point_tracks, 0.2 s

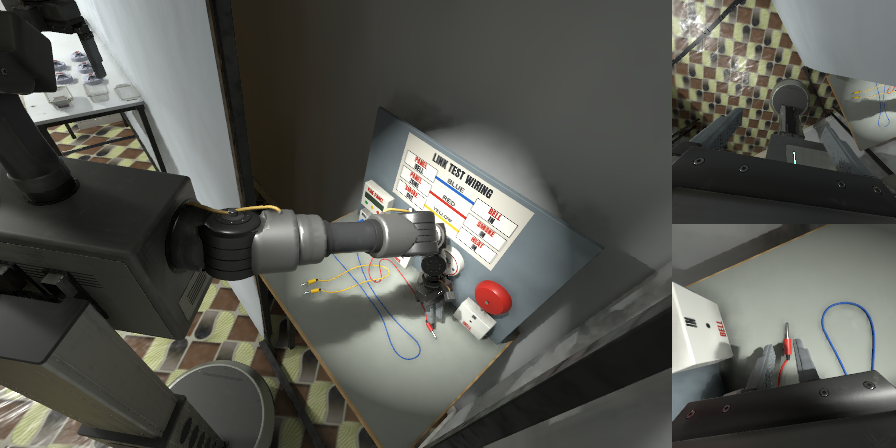R 317 297 1020, 14 92 38, -87 29 -39, 27. L -551 -327 662, -9 69 72, 99 15 -3, 110. Base. Camera 1842, 9 -69 -72
0: (433.0, 284.1, 0.974)
1: (439.2, 312.7, 1.029)
2: (428.2, 318.6, 1.011)
10: (36.5, -3.1, 0.575)
11: (100.8, 70.5, 0.660)
12: (40.5, 61.6, 0.663)
base: (0.000, 0.000, 0.000)

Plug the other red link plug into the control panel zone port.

0: (433.0, 284.0, 0.974)
1: (439.3, 312.4, 1.029)
2: (428.3, 318.3, 1.011)
10: (36.2, -3.1, 0.575)
11: (100.6, 70.5, 0.660)
12: (40.3, 61.6, 0.663)
